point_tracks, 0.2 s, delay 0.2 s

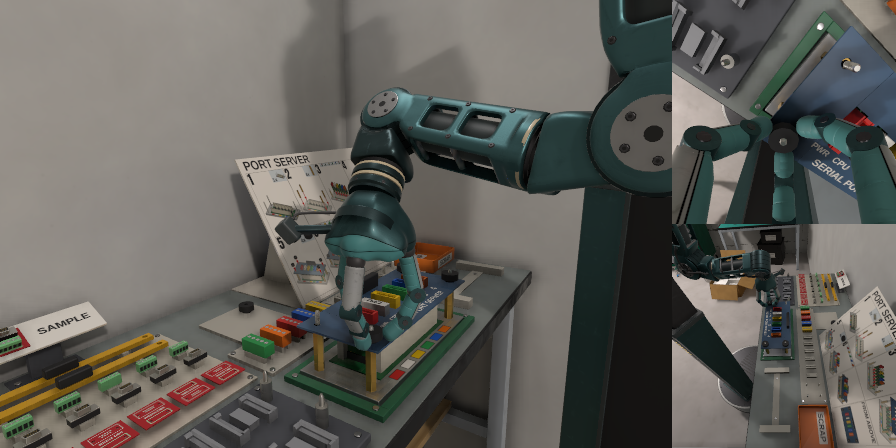R 40 121 502, 2 98 22, 46 -20 86, 26, tips 0 -21 153, 19 11 152, -19 11 152. Base. Camera 320, -3 -98 -22
0: (369.9, 226.7, 0.476)
1: (361.6, 335.9, 0.482)
2: (377.3, 319.5, 0.522)
3: (0.000, -0.021, 0.153)
4: (0.019, 0.011, 0.152)
5: (-0.019, 0.011, 0.152)
base: (0.000, 0.000, 0.000)

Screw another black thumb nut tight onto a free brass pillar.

0: (369.0, 226.7, 0.476)
1: (366.5, 332.5, 0.490)
2: (373.1, 322.5, 0.514)
3: (0.000, -0.013, 0.149)
4: (0.007, 0.004, 0.146)
5: (-0.006, 0.003, 0.147)
